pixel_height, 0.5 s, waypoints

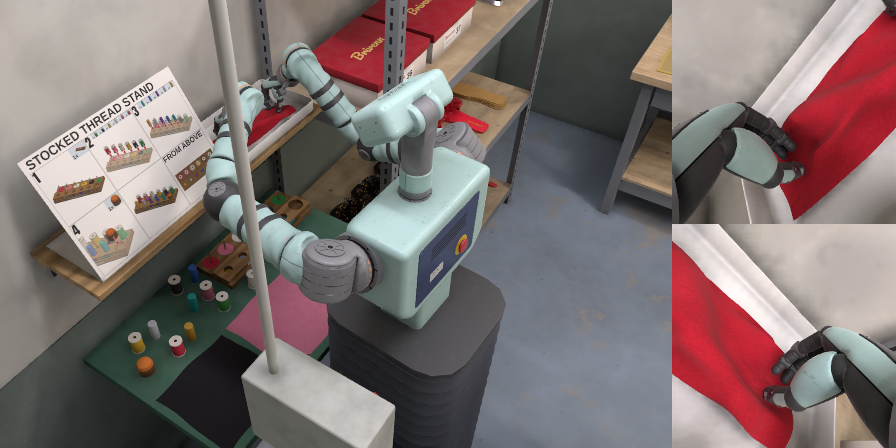R -196 1106 1566, 0 100 0, -78 0 63, 14, tips 13 26 105, 18 53 105, 3 53 105. L -302 1106 1419, 0 100 0, 76 0 -65, 14, tips 12 -26 104, 18 -52 105, 4 -53 105. Base. Camera 1544, -2 71 71, 100 2 0

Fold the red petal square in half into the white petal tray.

R277109435500500499501t500500500i500501500m501500500 L234143436500500500501t500500500i500500500m500501500 B500500500
